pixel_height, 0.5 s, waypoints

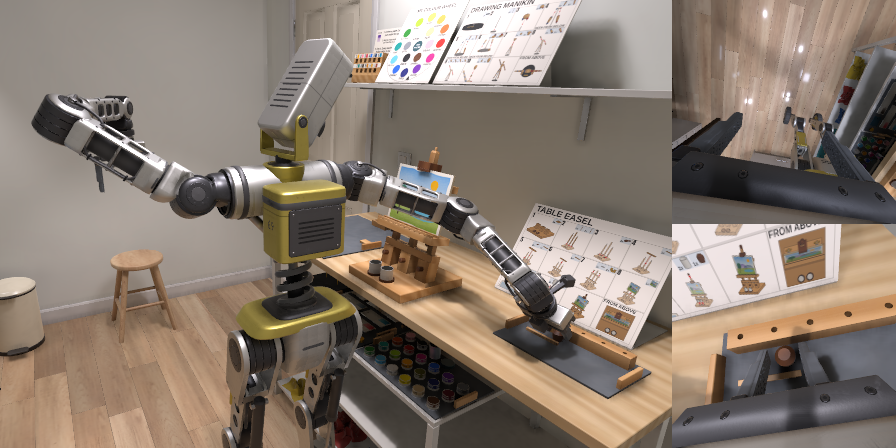R 576 578 1028, 59 71 38, 54 0 -84, 40. L -572 283 1242, 0 100 0, 85 0 53, 110. Base. Camera 612, 1 29 96, 100 -3 0

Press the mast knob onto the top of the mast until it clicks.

R556332027500500500500 B500500500
